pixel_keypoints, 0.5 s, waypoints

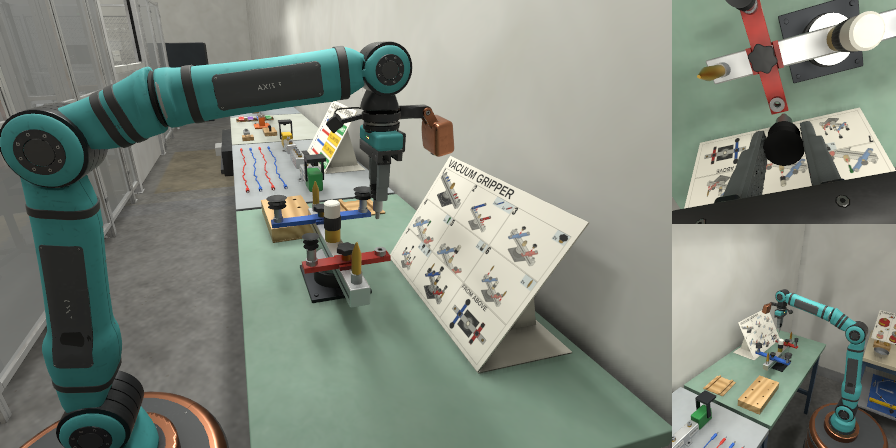R 83 -64 766, 1 91 42, -23 -40 89, 32. Camera 513, -2 -91 -41

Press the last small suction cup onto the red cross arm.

R546405519546496536543490499
